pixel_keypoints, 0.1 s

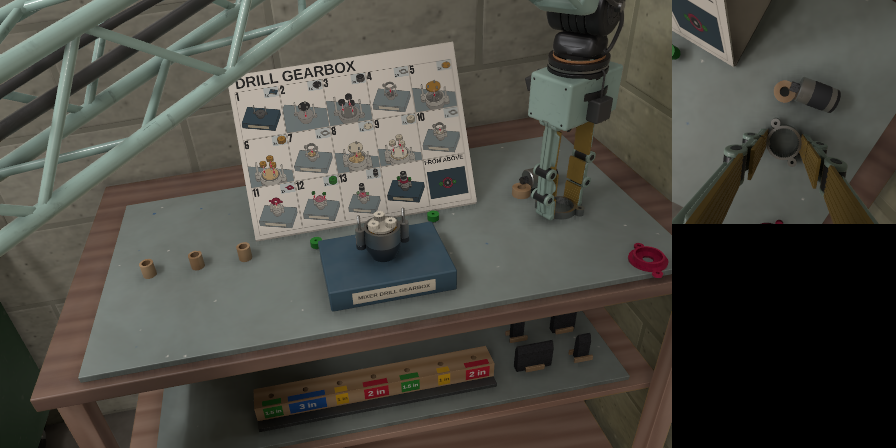R 401 -47 1054, 10 82 57, 85 -37 38, 56. Camera 637, -11 -82 -56

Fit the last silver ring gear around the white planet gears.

R730363495708464497735444494
